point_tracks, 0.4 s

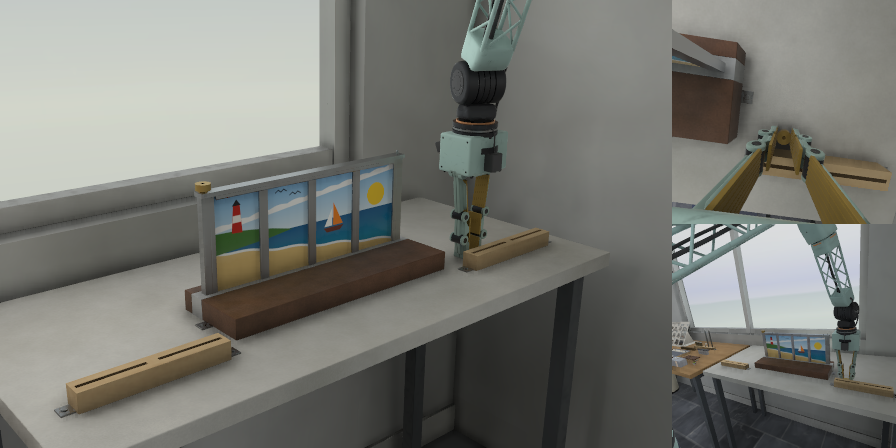R 275 45 1631, -1 95 31, 75 -20 63, 25. Base. Camera 567, 1 -95 -31
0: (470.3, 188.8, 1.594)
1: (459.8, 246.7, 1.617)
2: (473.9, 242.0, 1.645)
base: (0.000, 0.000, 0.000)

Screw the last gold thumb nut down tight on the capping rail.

0: (471.4, 170.1, 1.582)
1: (464.8, 227.4, 1.613)
2: (471.2, 225.5, 1.625)
